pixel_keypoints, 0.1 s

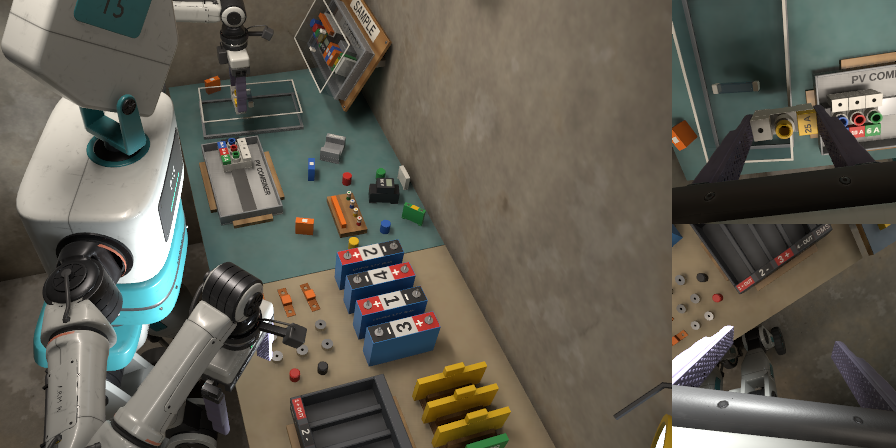R -145 258 992, -6 66 74, -40 67 -63, 128. L -264 -343 1709, -6 65 75, 30 73 -61, 75. Base. Camera 1187, 6 -66 -75

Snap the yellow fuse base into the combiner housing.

R403683500 L400273482399345483406315483 B500500500
